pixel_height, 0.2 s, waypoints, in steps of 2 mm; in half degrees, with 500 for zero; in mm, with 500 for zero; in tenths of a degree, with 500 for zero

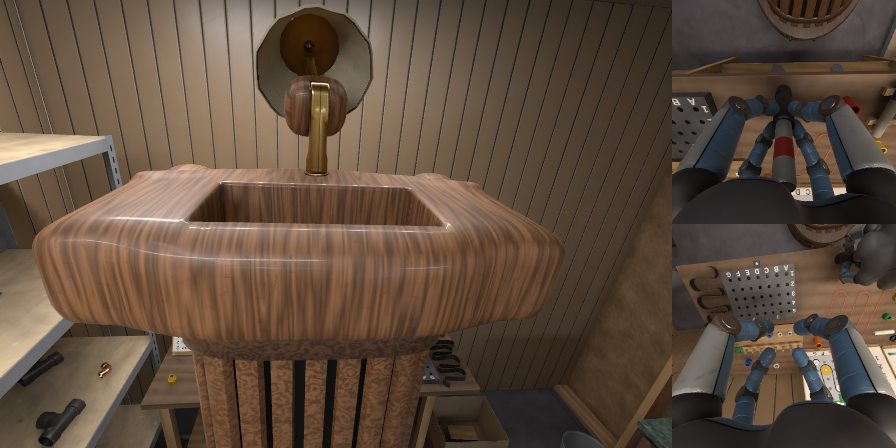R 271 768 1050, 0 100 0, -70 0 71, 46, tips 0 -33 179, 32 0 179, 0 32 179, -32 0 179. L 69 1020 933, 0 100 0, -65 0 -76, 25, tips 0 22 178, 23 -1 178, -1 -23 177, -22 1 178. Base. Camera 1127, 2 39 92, 100 -5 0

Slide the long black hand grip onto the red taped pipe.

R392300180500500500501t500499500i500500500m500500500r500500500 L338368053500500500503t500503500i501500500m500498500r498500500 B500500500
